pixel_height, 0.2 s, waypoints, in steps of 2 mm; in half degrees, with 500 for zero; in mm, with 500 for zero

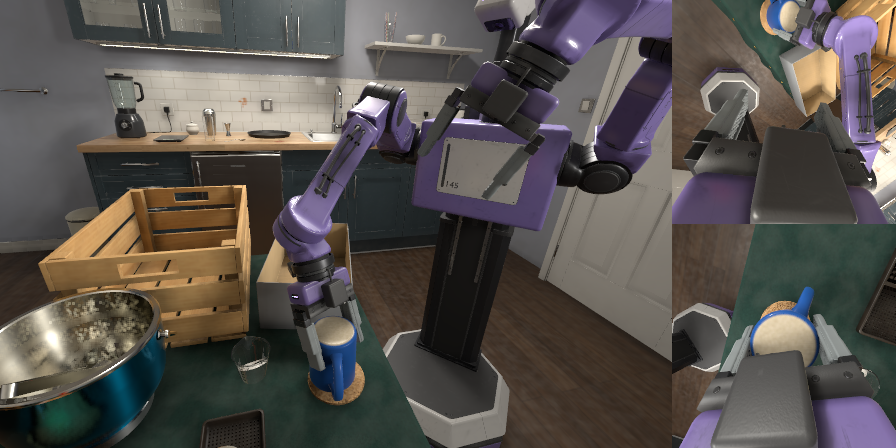R 13 385 387, 29 91 -31, -73 0 -69, 77. L 173 92 425, -38 90 20, -77 -43 47, 94. Camera 1225, 1 39 92, 100 -3 0

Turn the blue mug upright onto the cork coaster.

R336326440500500500490 L457166567500500500500
